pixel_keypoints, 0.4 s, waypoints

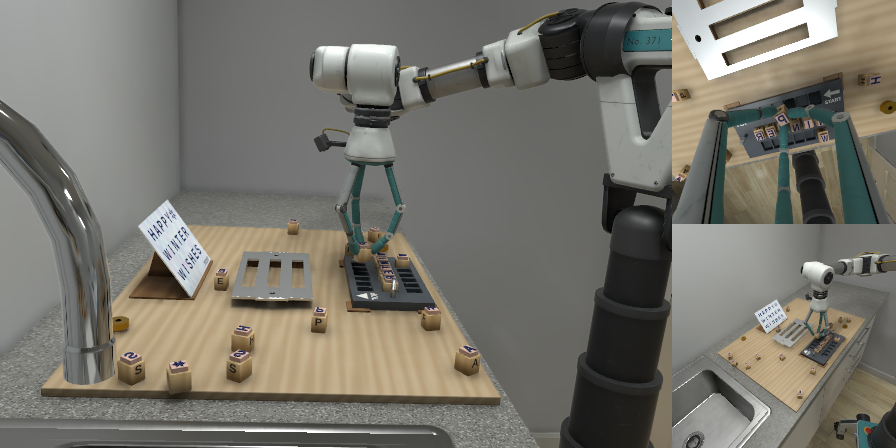R 46 38 990, -5 97 25, 68 -15 72, 20, tips 0 -19 199, 10 6 197, -16 9 199. Base. Camera 360, 5 -97 -25

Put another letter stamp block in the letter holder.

R530430515519533523531530507t499507498i501499500m508491497 B500500500
